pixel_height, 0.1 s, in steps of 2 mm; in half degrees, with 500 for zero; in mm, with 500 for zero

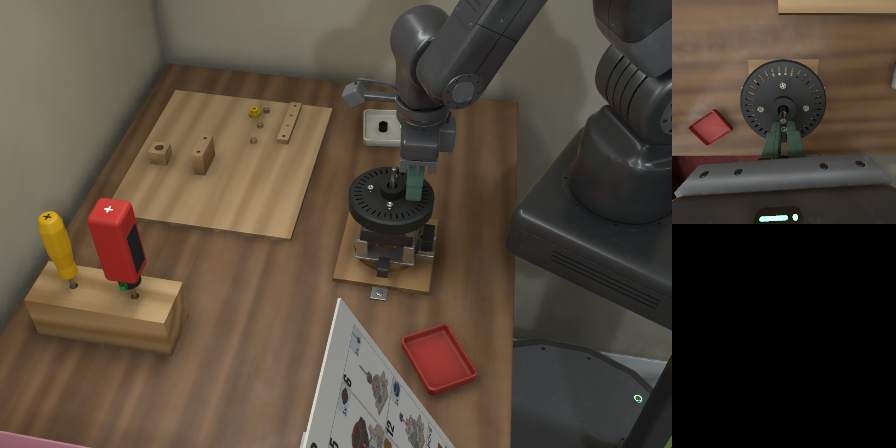R 113 699 783, 0 100 0, 10 0 100, 8. Camera 1633, 1 70 71, 100 -1 0

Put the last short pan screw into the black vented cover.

R413187466500500500507
